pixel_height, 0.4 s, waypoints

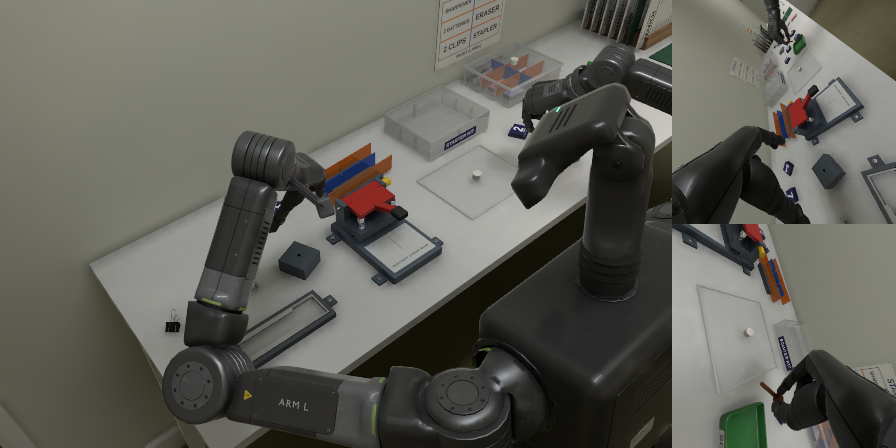R 406 764 1093, 10 94 33, -95 0 30, 2, tips 15 32 125, 16 56 126, 6 43 68, -10 42 60, -21 40 54. L -100 673 758, -27 94 20, -60 0 -80, 96, tips 15 13 123, 24 -104 125, 6 -106 126, -10 -40 66, -21 -39 60. Base. Camera 869, -3 69 73, 100 5 0

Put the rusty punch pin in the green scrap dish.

R554129075500500500498t501505498i501494498m500500501r500500500l500500500 L295206197t501501500i500499500m500500500r500500500l500500500 B500499500
